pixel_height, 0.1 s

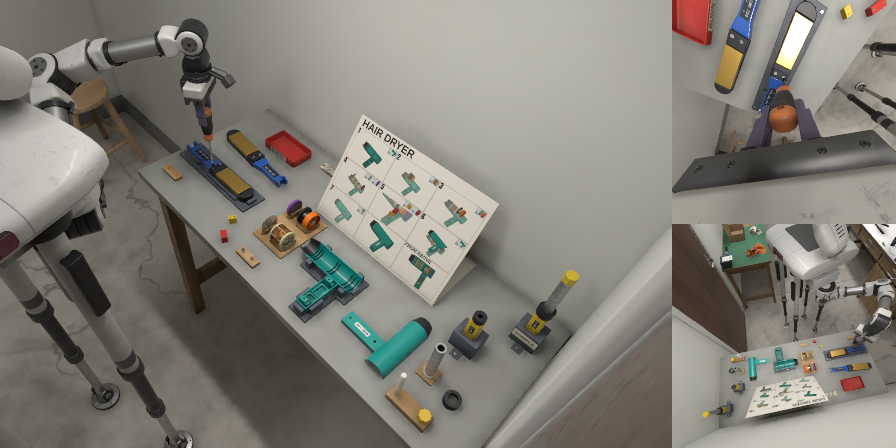R -293 806 1064, 0 100 0, -13 0 -99, 31. Base. Camera 1021, 5 75 66, 100 -7 0

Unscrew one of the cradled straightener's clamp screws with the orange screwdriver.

R204116216500562500490 B500500500
